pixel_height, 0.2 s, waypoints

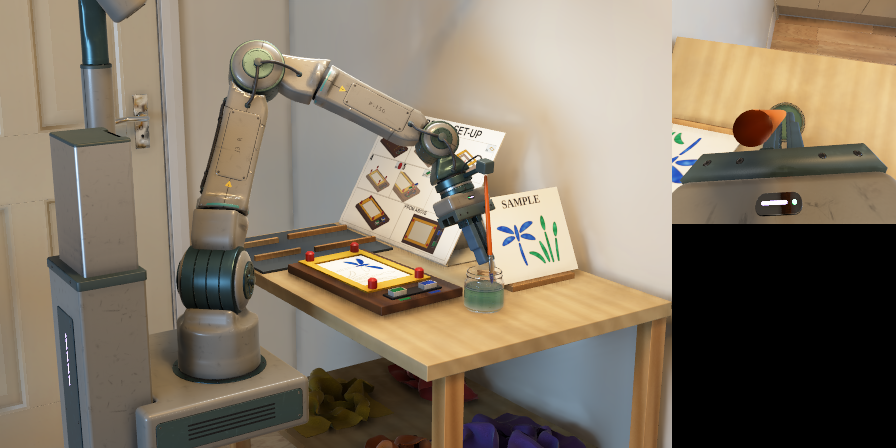R 262 533 1785, 36 87 -34, -69 1 -72, 6. Base. Camera 631, 0 25 97, 100 1 0

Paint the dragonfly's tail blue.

R483238130500500500494 B500500500
